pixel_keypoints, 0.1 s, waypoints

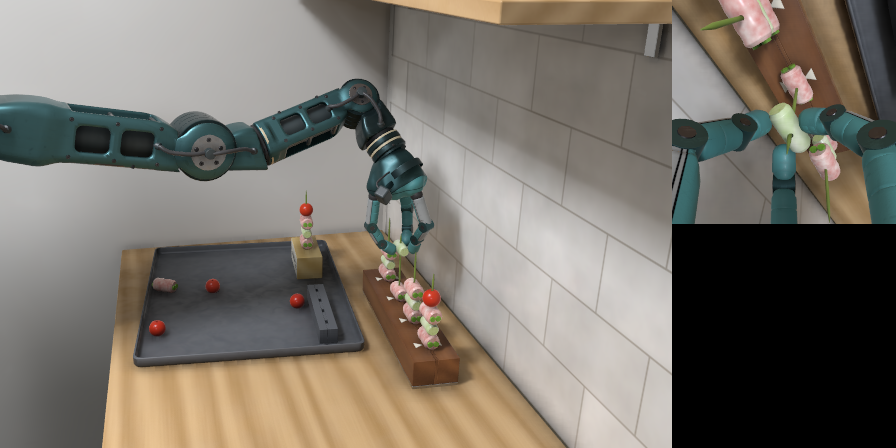R 113 32 1187, 14 92 37, -68 -18 71, 23, tips 0 -19 151, 18 11 152, -16 9 151. Base. Camera 587, 1 -94 -35

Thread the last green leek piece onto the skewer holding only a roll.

R558450508571552512559547503t500501500i495497498m502499499 B500500500
